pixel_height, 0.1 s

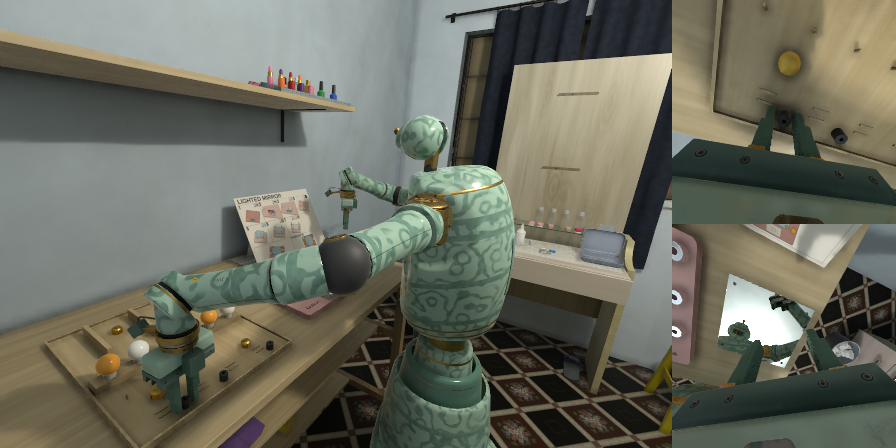R 59 356 1337, 0 100 1, 0 -1 100, 61. L -258 476 477, 1 100 0, 45 0 89, 25. Base. Camera 500, 1 26 97, 100 -5 0

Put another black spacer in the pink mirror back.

R344223144 L184398024500500500497 B500500500
